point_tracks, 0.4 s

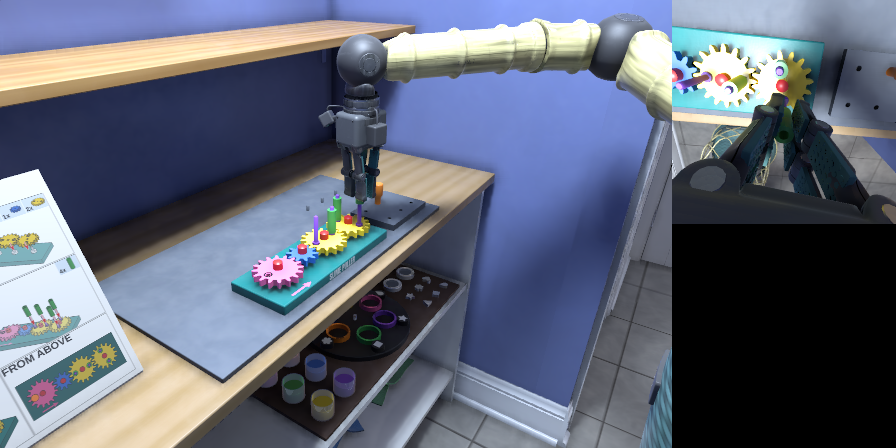R 46 -69 935, 1 90 44, 73 -31 61, 12. Base. Camera 491, 0 -89 -45
0: (360.1, 124.7, 0.882)
1: (353.2, 189.0, 0.925)
2: (364.8, 184.6, 0.945)
base: (0.000, 0.000, 0.000)

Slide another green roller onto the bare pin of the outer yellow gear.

0: (360.0, 130.3, 0.886)
1: (355.2, 193.2, 0.933)
2: (362.6, 190.4, 0.946)
